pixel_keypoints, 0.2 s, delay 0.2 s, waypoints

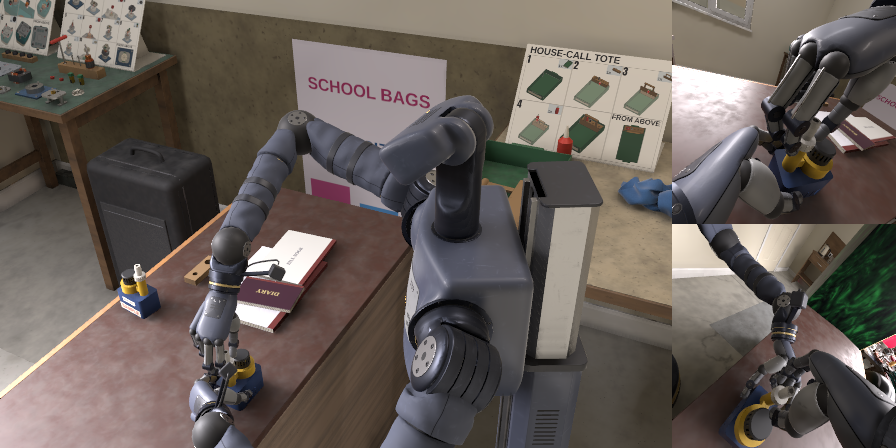R -209 262 1380, 5 83 56, -34 54 -77, 33, tips 15 23 124, 24 71 125, 6 71 125, -10 40 66, -21 39 60. L -205 326 1425, 44 7 90, 87 23 -44, 51, tips 16 -12 124, 24 -78 125, 6 -78 125, -10 -43 56, -22 -42 51. Base. Camera 1078, -5 -83 -55

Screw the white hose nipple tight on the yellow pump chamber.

R382631500389690499392714501t500500500i500500500m500499500r500500500l500500500 L359757500408750502385737498t501483498i499508499m500508498r500500500l501500500 B500500500
